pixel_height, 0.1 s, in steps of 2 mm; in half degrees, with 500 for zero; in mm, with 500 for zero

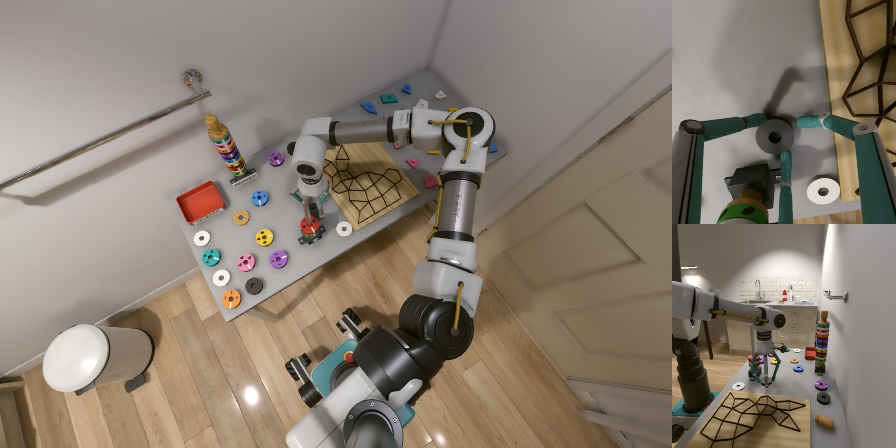R -67 947 423, 0 100 0, 99 0 -17, 48, tips 0 -33 199, 22 13 198, -28 19 199. Camera 1721, 0 93 36, 100 0 0

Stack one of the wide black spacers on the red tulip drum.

R315206387500500500482t500509498i496498499m508490498
